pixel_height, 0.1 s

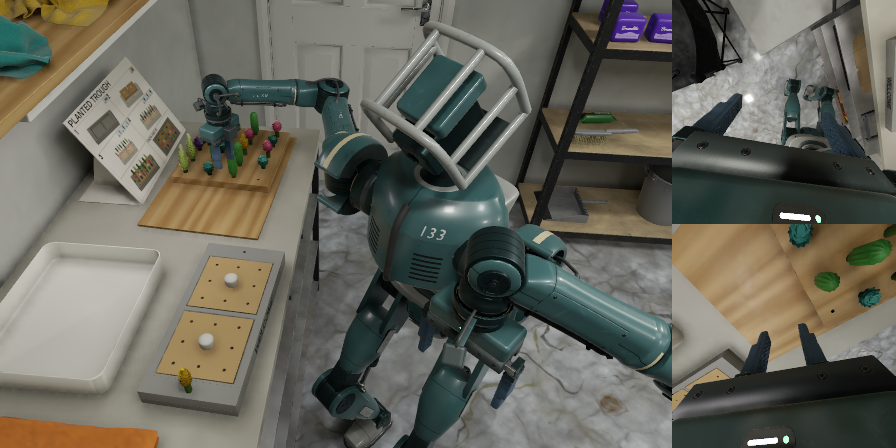R -292 805 1180, -1 100 0, 49 1 87, 40. L 182 608 397, 0 100 0, -70 0 71, 110. Base. Camera 960, 1 66 75, 100 -2 0

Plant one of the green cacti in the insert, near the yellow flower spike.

R226149153501506499500 L460368352
